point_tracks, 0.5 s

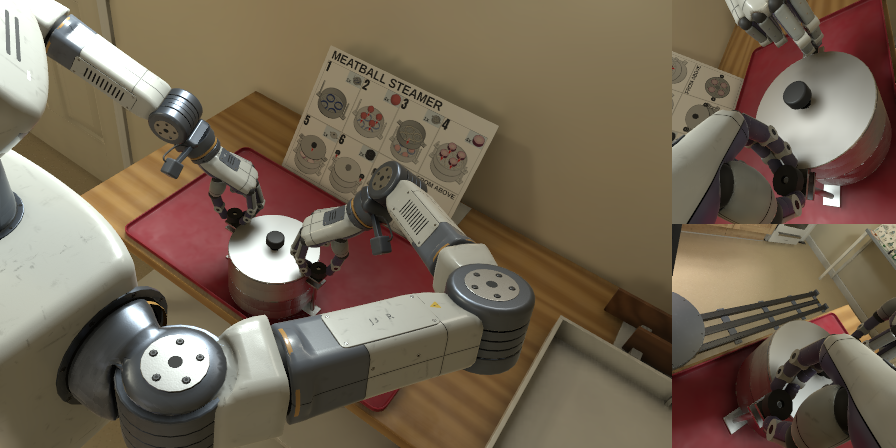R -31 78 1075, -12 70 71, -99 -14 -2, 22, tips 15 28 124, 24 65 125, 6 65 125, -10 41 57, -21 41 51. L -191 -18 1145, -13 69 71, -99 -15 -4, 22, tips 16 -28 124, 24 -64 125, 6 -66 124, -10 -42 57, -22 -41 51. Base. Camera 952, 12 -69 -71
0: (324.7, 219.3, 0.990)
1: (329.4, 268.5, 1.076)
2: (305.8, 265.2, 1.075)
3: (0.015, 0.028, 0.124)
4: (0.024, 0.065, 0.125)
5: (0.006, 0.065, 0.125)
6: (-0.010, 0.041, 0.057)
7: (-0.021, 0.041, 0.051)
10: (234.7, 164.8, 1.060)
11: (222.7, 211.6, 1.144)
12: (244.6, 215.0, 1.145)
13: (0.016, -0.028, 0.124)
14: (0.024, -0.064, 0.125)
15: (0.006, -0.066, 0.124)
16: (-0.010, -0.042, 0.057)
17: (-0.022, -0.041, 0.051)
base: (0.000, 0.000, 0.000)

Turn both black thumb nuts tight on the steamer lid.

0: (325.2, 219.2, 0.990)
1: (324.0, 270.2, 1.071)
2: (311.8, 262.4, 1.081)
3: (0.017, 0.039, 0.121)
4: (0.023, 0.058, 0.123)
5: (0.006, 0.061, 0.124)
6: (-0.011, 0.043, 0.056)
7: (-0.021, 0.042, 0.051)
10: (235.3, 164.5, 1.060)
11: (229.4, 209.7, 1.149)
12: (240.1, 216.4, 1.140)
13: (0.015, -0.044, 0.120)
14: (0.023, -0.057, 0.123)
15: (0.006, -0.060, 0.122)
16: (-0.011, -0.043, 0.056)
17: (-0.021, -0.041, 0.051)
